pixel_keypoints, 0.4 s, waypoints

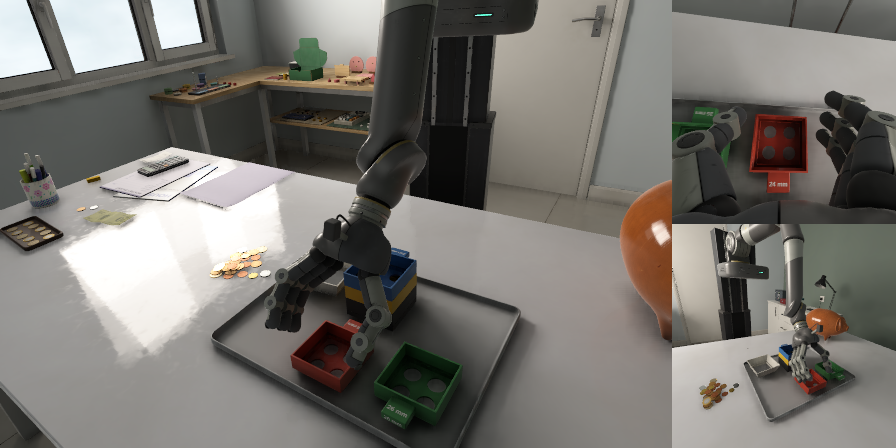R -24 157 620, -39 91 -12, -82 -28 50, 102, tips 0 -64 176, 30 61 178, 0 61 178, -30 61 178. Base. Camera 1269, -8 -87 -48

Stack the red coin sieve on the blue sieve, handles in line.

R515568520521709520452655522t500500500i500500500m500501500r500500500 B500500500
